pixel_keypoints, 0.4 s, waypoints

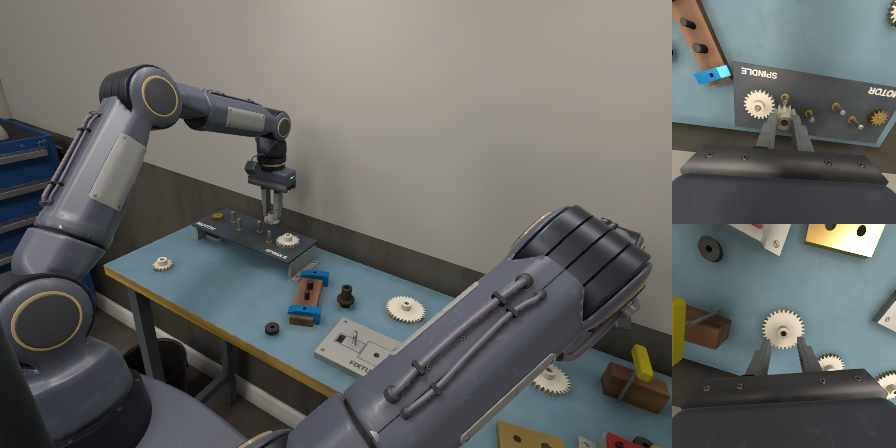R 407 233 683, -8 89 46, -100 -8 -3, 37. L -164 -30 957, -7 89 46, -89 -26 36, 21. Base. Camera 561, 7 -89 -46

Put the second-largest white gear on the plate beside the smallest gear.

R741617508731691515704696501 L405405534402468530412472534
